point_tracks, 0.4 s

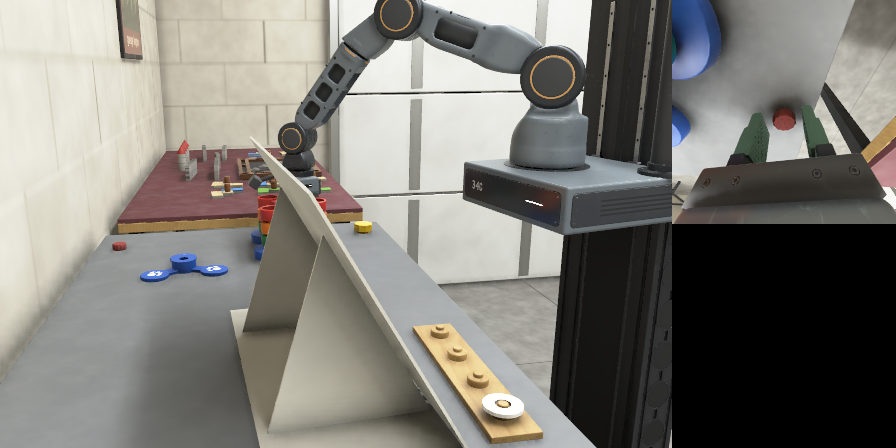R -83 -10 1397, 1 97 25, -47 -21 85, 43. Base. Camera 360, -1 -97 -25
0: (297.6, 166.7, 1.367)
1: (304.7, 221.7, 1.370)
2: (293.1, 216.0, 1.423)
base: (0.000, 0.000, 0.000)

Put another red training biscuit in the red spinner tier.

0: (297.6, 167.4, 1.367)
1: (302.8, 221.6, 1.378)
2: (294.5, 217.4, 1.416)
